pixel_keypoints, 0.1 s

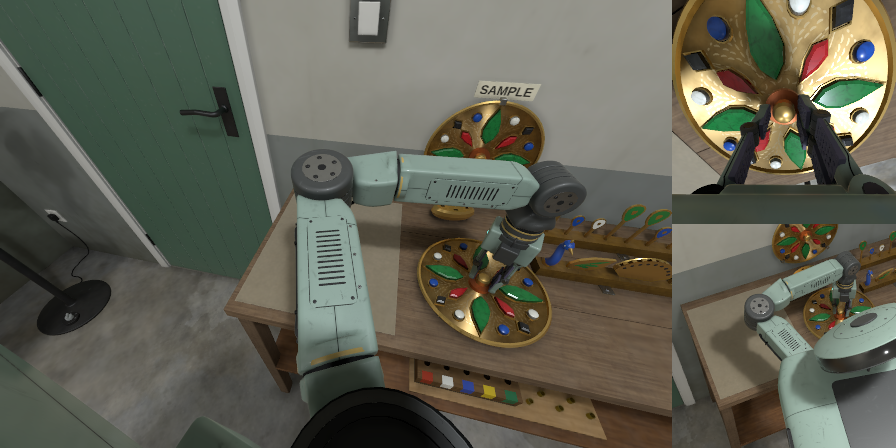R 341 119 578, 0 71 70, 80 43 -43, 34. Base. Camera 1308, 0 -72 -70

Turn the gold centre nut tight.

R673524500635574485660578515 B500500500
